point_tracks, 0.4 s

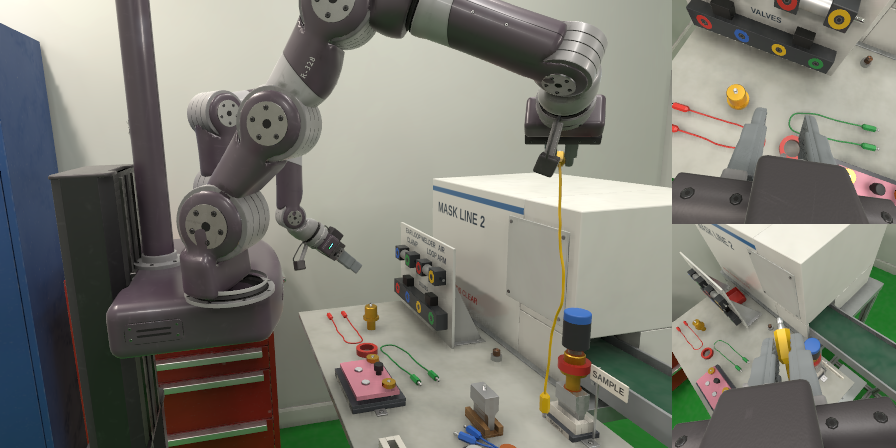R 344 -106 734, 36 36 86, 91 7 -41, 14. L 43 109 1282, 70 58 42, 41 16 -90, 34. Base. Camera 594, -3 -98 -19
0: (563.4, 110.0, 0.630)
1: (547.2, 153.7, 0.741)
2: (571.9, 154.0, 0.727)
10: (319.1, 238.5, 1.232)
11: (355.6, 266.3, 1.258)
12: (346.8, 261.4, 1.306)
base: (0.000, 0.000, 0.000)

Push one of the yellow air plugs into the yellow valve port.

0: (563.3, 109.9, 0.630)
1: (552.2, 153.7, 0.738)
2: (566.6, 153.9, 0.730)
